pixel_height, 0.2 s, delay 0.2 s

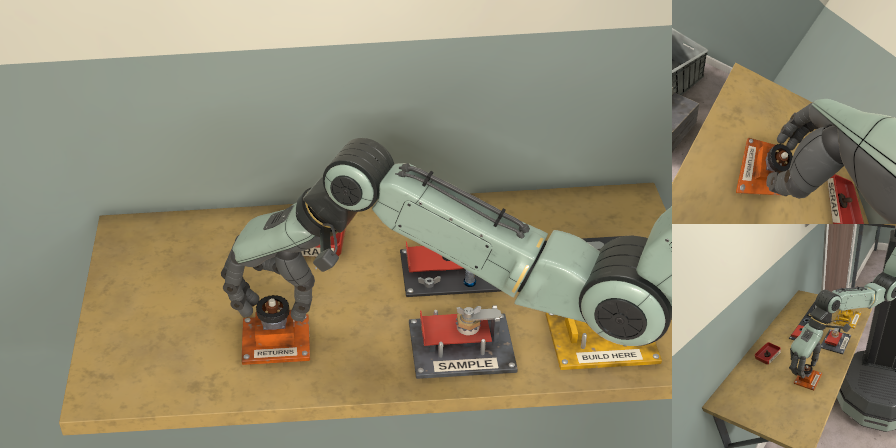R -129 1031 1094, 0 100 1, -95 0 32, 51, tips 19 21 149, 31 91 150, 8 91 150, -13 49 80. Camera 1094, -3 63 77, 100 4 0

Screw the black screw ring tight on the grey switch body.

R271304062499440500501t500499500m500500500r500500500
